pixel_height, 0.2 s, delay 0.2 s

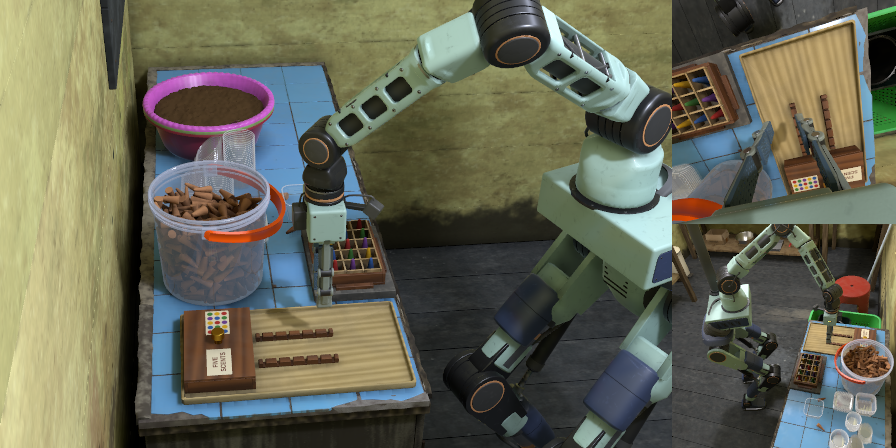R 5 1016 1370, 0 100 0, 14 0 -99, 40. Base. Camera 1109, 2 54 84, 100 -3 0

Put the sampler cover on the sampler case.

R274303093499500500500 B500500500
